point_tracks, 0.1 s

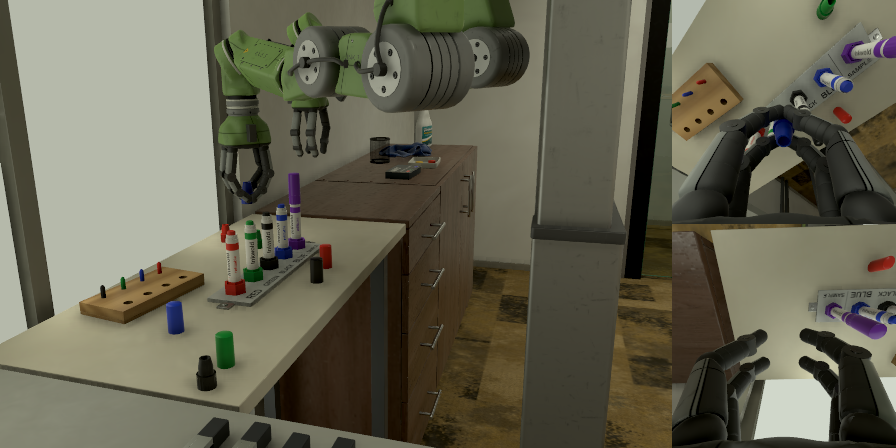R -56 -172 1420, 2 97 25, -33 25 -91, 35, tips 18 -26 147, 18 26 146, -18 26 146, -18 -26 146. L -168 -57 1175, 2 97 25, 89 -13 44, 0, tips 19 5 146, 18 -6 146, -18 -6 146, -18 5 146. Base. Camera 398, -2 -97 -25
0: (309.0, 95.0, 1.390)
1: (315.1, 146.6, 1.445)
2: (306.3, 149.9, 1.395)
3: (0.018, -0.026, 0.147)
4: (0.018, 0.026, 0.146)
5: (-0.018, 0.026, 0.146)
6: (-0.018, -0.026, 0.146)
10: (243.1, 129.5, 1.146)
11: (251.8, 192.4, 1.180)
12: (241.8, 193.5, 1.171)
13: (0.019, 0.005, 0.146)
14: (0.018, -0.006, 0.146)
15: (-0.018, -0.006, 0.146)
16: (-0.018, 0.005, 0.146)
base: (0.000, 0.000, 0.000)

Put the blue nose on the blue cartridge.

0: (308.9, 94.7, 1.390)
1: (315.0, 146.3, 1.446)
2: (306.2, 149.6, 1.395)
4: (0.018, 0.026, 0.147)
5: (-0.018, 0.026, 0.147)
6: (-0.018, -0.026, 0.147)
10: (263.1, 120.4, 1.185)
11: (270.8, 181.3, 1.221)
12: (262.0, 182.6, 1.209)
13: (0.019, -0.007, 0.141)
14: (0.018, 0.011, 0.138)
15: (-0.018, 0.010, 0.138)
16: (-0.018, -0.011, 0.138)
